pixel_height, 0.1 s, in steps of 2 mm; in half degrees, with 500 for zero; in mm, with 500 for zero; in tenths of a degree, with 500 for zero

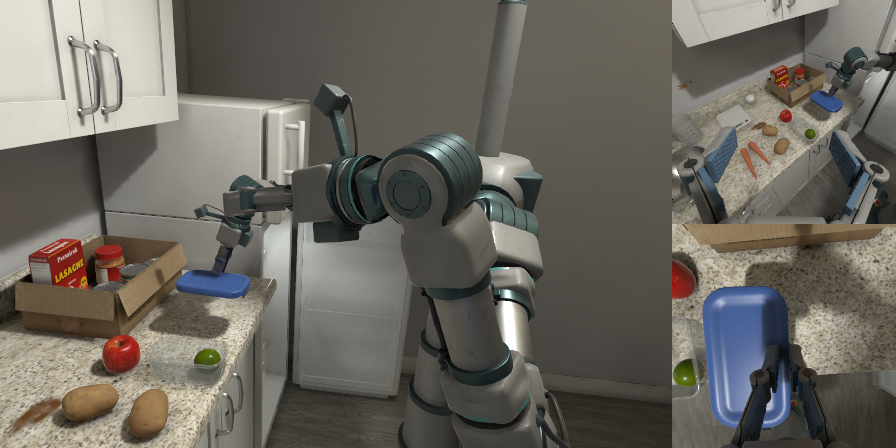R -269 463 965, -34 94 4, 14 1 99, 11. L -72 139 469, -70 32 63, 70 15 70, 96. Base. Camera 1532, 2 32 95, 100 -6 0

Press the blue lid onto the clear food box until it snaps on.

R217266536500492500489 L266203696500500500500 B500500500
